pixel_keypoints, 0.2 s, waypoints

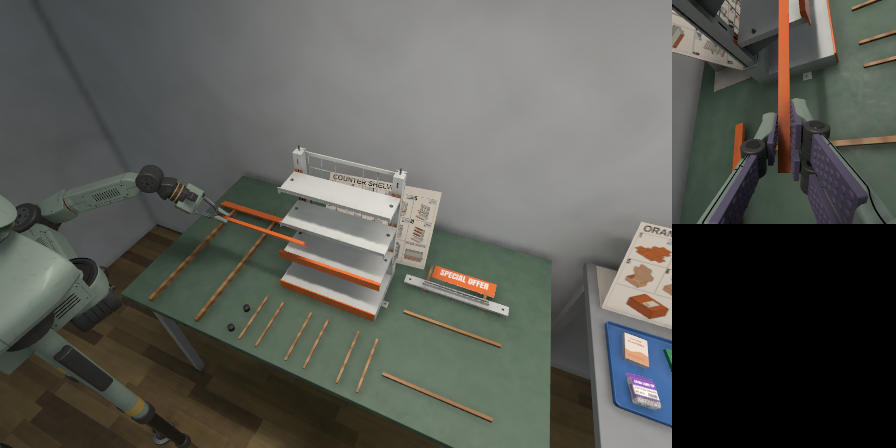R -387 -26 1173, 74 46 49, -38 89 -25, 10. Base. Camera 1796, -2 -71 -70

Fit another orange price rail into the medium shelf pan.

R378459442411490442408497441 B500500500
